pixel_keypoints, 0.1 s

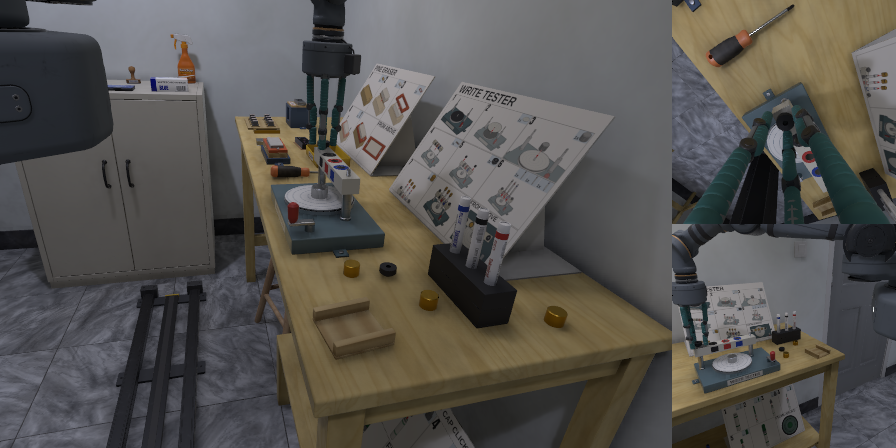R -29 -184 903, -6 91 42, 88 -15 46, 36. Base. Camera 348, 6 -91 -42

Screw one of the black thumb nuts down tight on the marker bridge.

R489289500478377490493371509 B500500500
